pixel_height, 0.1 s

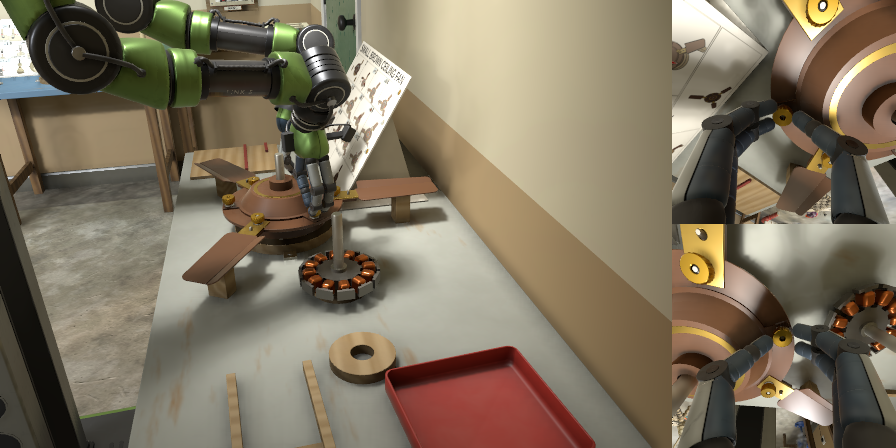R -56 432 943, 3 100 -6, 46 -6 -88, 22, tips 0 -21 145, 12 18 145, -12 19 146. L -84 434 1113, 4 100 5, -62 6 -78, 17, tips 0 18 145, 12 -16 146, -12 -17 147. Base. Camera 526, -2 45 89, 100 4 0

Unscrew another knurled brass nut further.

R313202092501581499502t500500501i500502500m500501500 L301170089500522501501t500504501i500503500m500503500 B500500500
